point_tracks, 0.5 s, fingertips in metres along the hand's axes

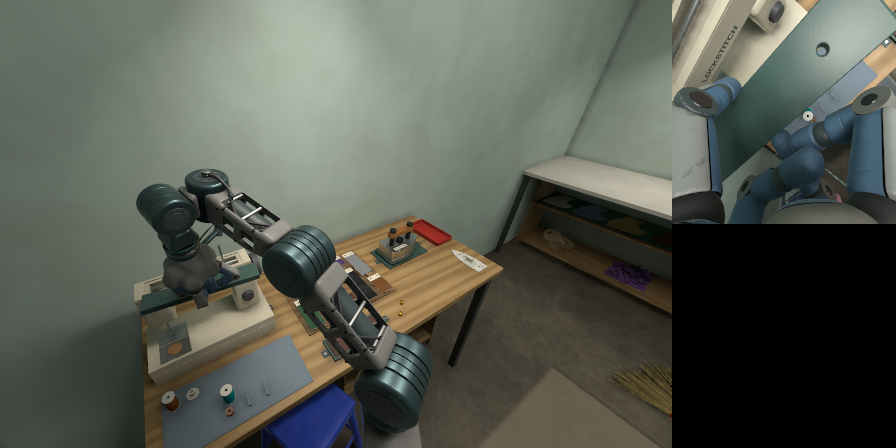R -306 171 628, -8 75 66, 44 62 -65, 49, tips 0 -72 161, 21 0 124, 0 -5 146, 23 0 98. Base. Camera 805, 0 -84 -54
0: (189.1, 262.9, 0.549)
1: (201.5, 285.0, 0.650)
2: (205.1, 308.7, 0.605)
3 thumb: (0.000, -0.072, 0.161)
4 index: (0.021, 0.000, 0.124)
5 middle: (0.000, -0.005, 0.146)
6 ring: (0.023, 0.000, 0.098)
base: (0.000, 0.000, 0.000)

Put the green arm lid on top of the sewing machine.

0: (180.6, 231.3, 0.623)
1: (189.3, 258.5, 0.715)
2: (195.3, 272.3, 0.685)
3 thumb: (0.000, -0.053, 0.162)
4 index: (0.021, 0.000, 0.125)
5 middle: (0.000, -0.019, 0.133)
